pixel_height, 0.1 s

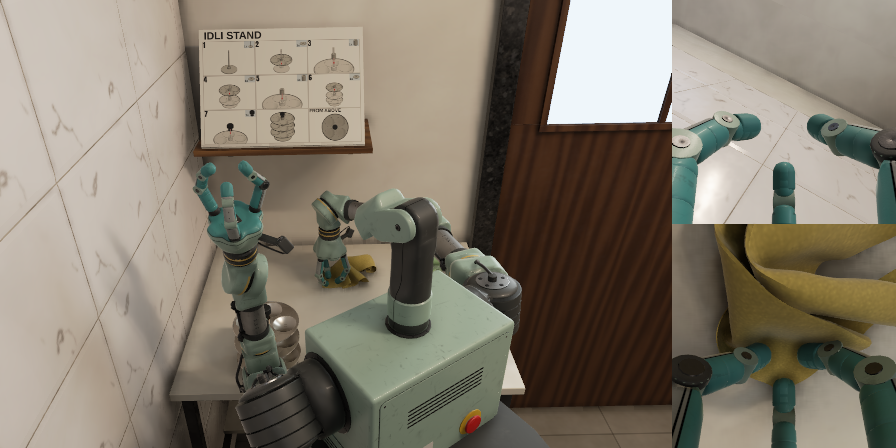R -32 943 1279, 0 100 1, 34 1 -94, 23, tips 0 -20 147, 17 10 146, -17 10 147. L -168 349 731, 3 -96 -29, 80 -15 58, 40, tips 0 28 146, 24 -14 147, -24 -14 146. Base. Camera 959, -1 51 86, 100 2 0

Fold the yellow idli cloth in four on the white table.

R329278015500500500491t500505500i496498500m504497500 L226176610500500500501t500500501i500500500m500500500 B500500500
